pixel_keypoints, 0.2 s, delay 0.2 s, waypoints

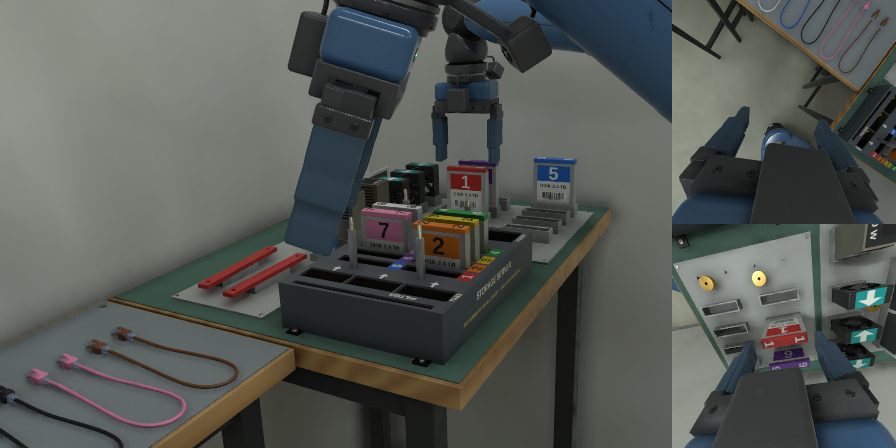R 223 -118 1133, 7 96 29, -84 -10 54, 84. L -5 -12 437, -27 90 33, 16 -29 94, 94. Base. Camera 352, -7 -95 -29

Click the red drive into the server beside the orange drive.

R627293501658402501600398502 L543196500504439500473510500 B500500500
